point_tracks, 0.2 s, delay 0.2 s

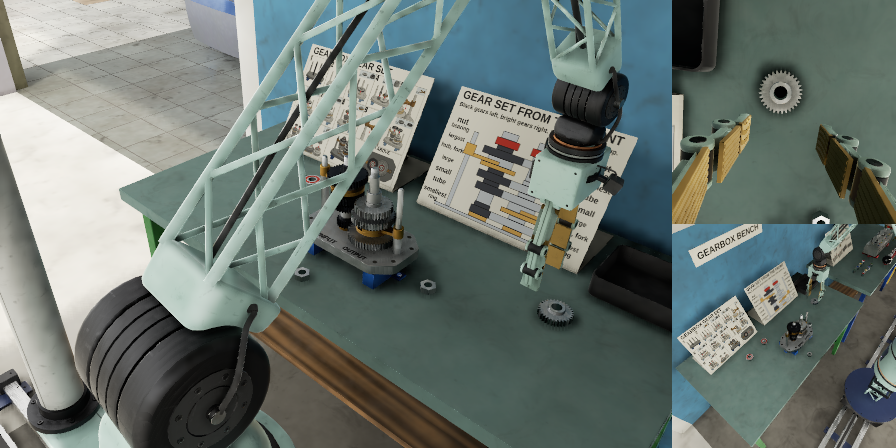R 389 79 1136, -2 83 55, -68 39 -62, 81. Camera 798, 0 -83 -55
0: (557.5, 210.8, 1.070)
1: (555.5, 253.6, 1.167)
2: (529.9, 277.2, 1.105)

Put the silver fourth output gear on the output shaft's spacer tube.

0: (573.3, 238.4, 1.079)
1: (571.4, 278.5, 1.176)
2: (546.7, 303.7, 1.114)
